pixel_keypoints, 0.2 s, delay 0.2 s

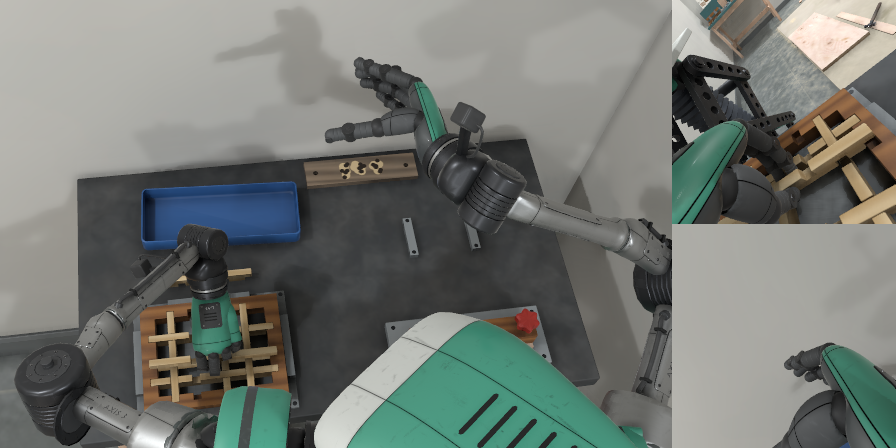R 17 -149 1068, -94 -15 31, 31 -78 55, 96, tips 15 -12 123, 21 106 124, 4 106 125, -13 107 122, -28 104 102. L -212 224 1489, -2 56 83, -16 -82 55, 8, tips 15 -36 124, 24 -58 125, 7 -59 126, -10 -42 56, -22 -42 51. Base. Camera 1459, 6 -49 -87

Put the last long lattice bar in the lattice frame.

R609331500t500500500 L367639511374691504375707505t501491497i499505498m500505498r500500500l501500500 B500500500
